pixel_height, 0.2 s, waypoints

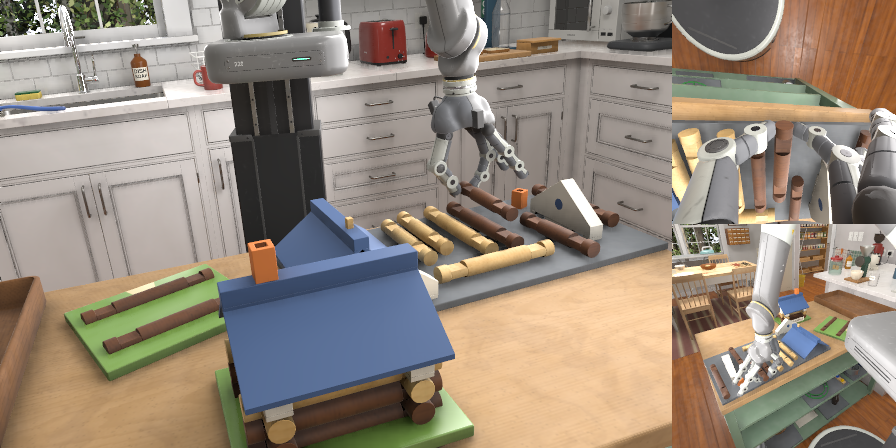R 225 349 1067, 6 100 2, 94 -6 35, 18, tips 0 -22 175, 30 114 166, 0 20 177, -30 112 167. Base. Camera 410, -3 36 93, 100 7 0

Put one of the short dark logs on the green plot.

R457165099500510500485t500525488i500492505m500461480r500494504 B500500500
